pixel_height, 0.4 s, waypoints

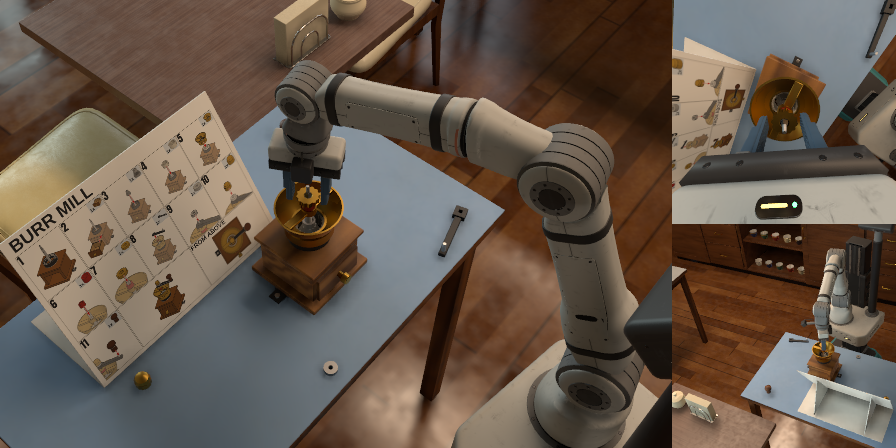R -34 1037 842, -1 100 0, 98 1 -19, 45. Camera 1245, 1 80 60, 100 -1 0

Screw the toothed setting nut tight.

R307193208501398500500
